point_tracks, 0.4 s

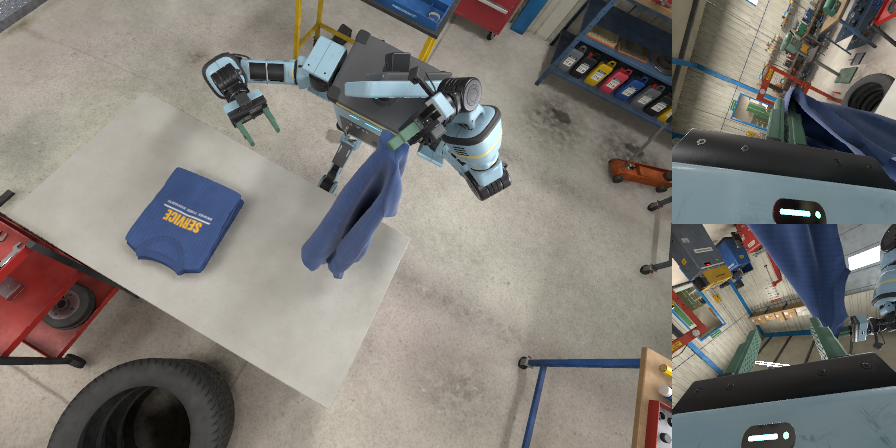R -196 -244 905, 55 80 -24, 84 -52 16, 68. L 109 -152 644, -73 59 -33, -28 18 94, 3. Base. Camera 2043, 15 -38 -91
0: (241.4, 101.3, 0.933)
1: (248.4, 140.8, 0.897)
2: (276.7, 125.3, 0.912)
10: (431.0, 113.9, 0.683)
11: (388.7, 146.5, 0.655)
12: (393.9, 141.8, 0.633)
base: (0.000, 0.000, 0.000)

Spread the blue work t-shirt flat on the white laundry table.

0: (239.1, 107.1, 0.950)
1: (253.5, 140.1, 0.902)
2: (278.6, 124.0, 0.934)
10: (441.2, 94.9, 0.647)
11: (400.7, 132.1, 0.617)
12: (404.3, 125.3, 0.598)
